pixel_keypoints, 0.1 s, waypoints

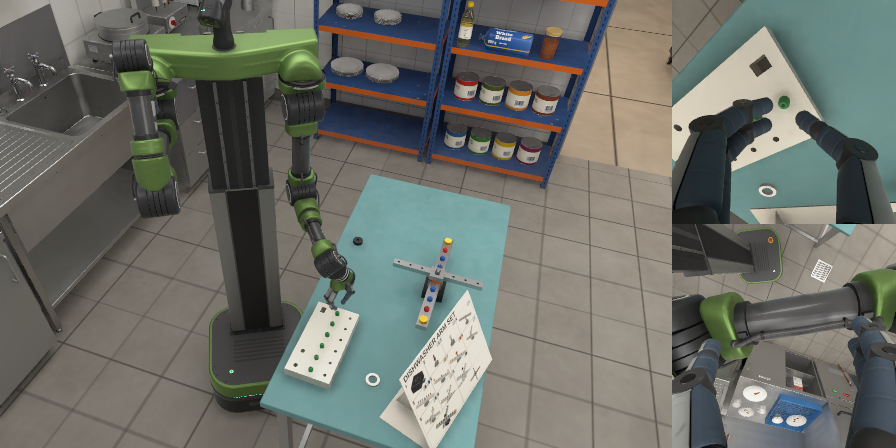R -493 -274 1448, -3 73 68, 16 67 -72, 126, tips 0 -75 146, 12 74 147, -12 74 147. L 9 282 1919, -12 76 63, 85 -25 46, 23, tips 0 20 145, 12 -19 146, -12 -19 147. Base. Camera 2451, 3 -74 -68

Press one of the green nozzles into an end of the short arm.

R309287500320327500316370500 L506581500506614499497618501t500500500i500500500m500500500 B500500500
